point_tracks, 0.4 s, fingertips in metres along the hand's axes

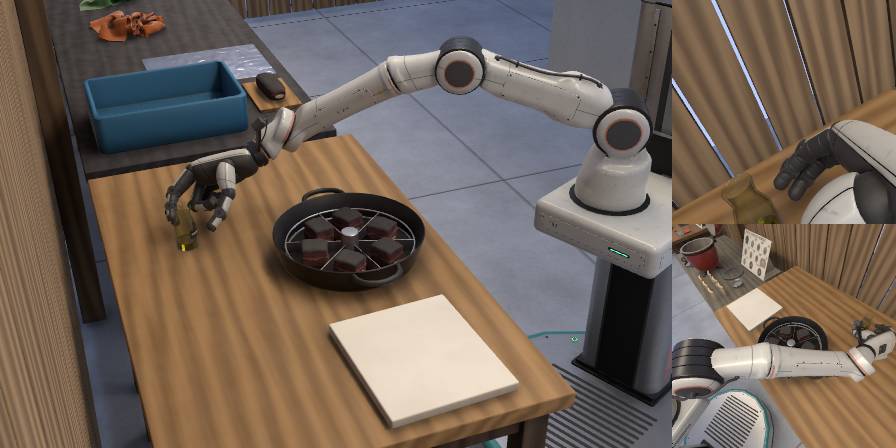R -309 -11 1937, -28 90 -35, -93 -16 32, 72, tips 21 20 176, 34 113 178, 9 113 178, -14 57 93, -31 55 84. Camera 1042, -2 -85 -52
0: (210.5, 169.5, 1.979)
1: (211.3, 221.4, 1.923)
2: (174.1, 214.6, 1.952)
3 thumb: (0.021, 0.020, 0.176)
4 index: (0.034, 0.113, 0.178)
5 middle: (0.009, 0.113, 0.178)
6 ring: (-0.014, 0.057, 0.093)
7 little: (-0.031, 0.055, 0.084)

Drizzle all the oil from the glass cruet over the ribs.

0: (205.4, 176.9, 1.961)
1: (205.9, 229.5, 1.905)
2: (168.3, 222.4, 1.934)
7 little: (-0.030, 0.055, 0.084)
